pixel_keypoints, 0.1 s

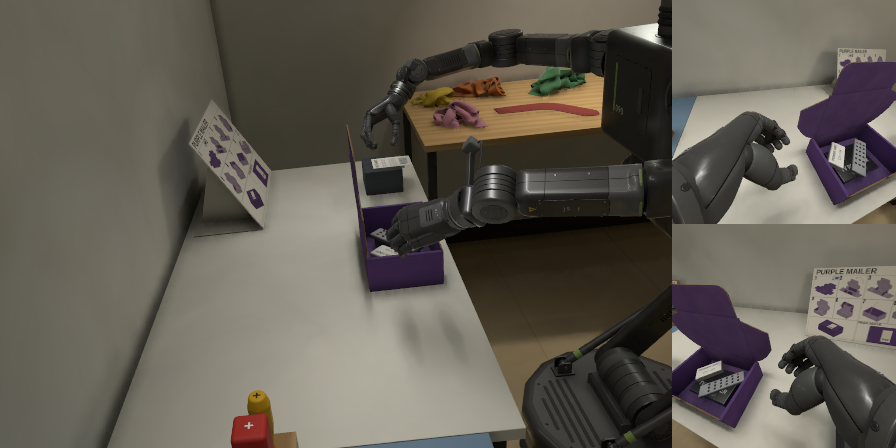R 124 -214 1593, 11 96 -25, -99 10 -5, 34, tips 15 22 124, 21 71 125, 4 71 125, -12 72 122, -27 74 109. L 148 18 1129, 4 36 93, 100 -6 -2, 33, tips 15 -23 124, 21 -71 125, 4 -71 125, -12 -72 122, -28 -74 109. Base. Camera 1546, -10 -89 -45

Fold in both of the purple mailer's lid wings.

R527323501540381493522383496t500500500i500499500m500500500r500500500l500500500 L563488506571512511541517507t500501500i500500500m500500500r500499500l500500500 B500500500
